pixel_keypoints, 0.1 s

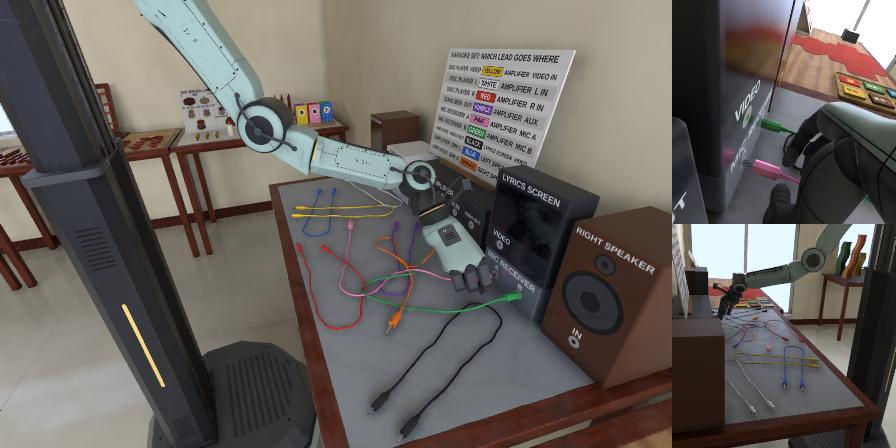R 303 132 729, 40 78 49, 14 47 -87, 13, tips 23 33 129, 25 77 130, 8 54 83, -14 49 75. Base. Camera 1310, -6 -87 -49

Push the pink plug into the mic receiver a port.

R624527501633583497639595504t500502500i499500500m499499505r500500504 B500500500
